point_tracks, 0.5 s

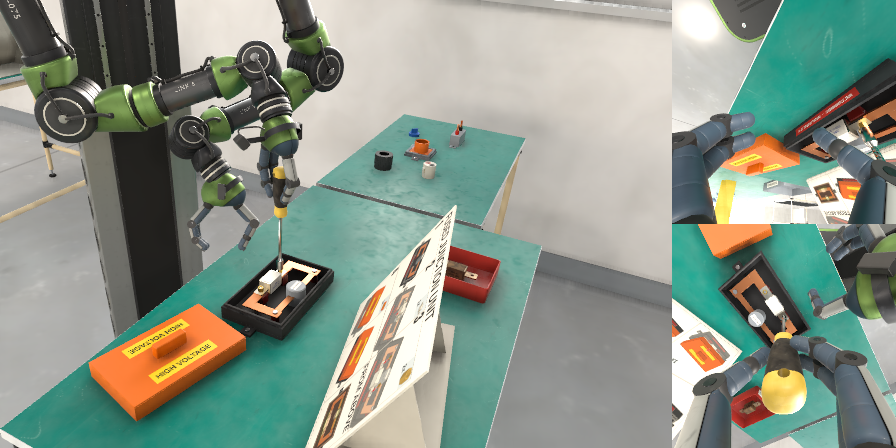R -110 -62 1035, -5 86 50, -57 -44 70, 22, tips 0 -21 145, 12 15 145, -12 19 145. L -236 48 1119, -3 100 10, 100 2 9, 59, tips 0 39 137, 12 -38 138, -12 -37 138. Base. Camera 685, 6 -87 -49
0: (278.2, 132.0, 0.975)
1: (283.7, 195.2, 1.020)
2: (273.1, 186.7, 1.049)
3: (0.000, -0.021, 0.145)
4: (0.012, 0.015, 0.145)
5: (-0.012, 0.019, 0.145)
10: (222.6, 188.4, 1.108)
11: (241.5, 246.1, 1.123)
12: (203.0, 245.6, 1.116)
13: (0.000, 0.039, 0.137)
14: (0.012, -0.038, 0.138)
15: (-0.012, -0.037, 0.138)
base: (0.000, 0.000, 0.000)

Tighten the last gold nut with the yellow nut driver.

0: (278.6, 128.6, 0.973)
1: (280.4, 191.2, 1.021)
2: (277.1, 185.3, 1.043)
3: (0.000, 0.006, 0.133)
4: (0.012, -0.005, 0.137)
5: (-0.012, -0.003, 0.136)
10: (223.2, 188.7, 1.108)
11: (242.0, 246.4, 1.123)
12: (203.6, 245.9, 1.115)
15: (-0.012, -0.038, 0.138)
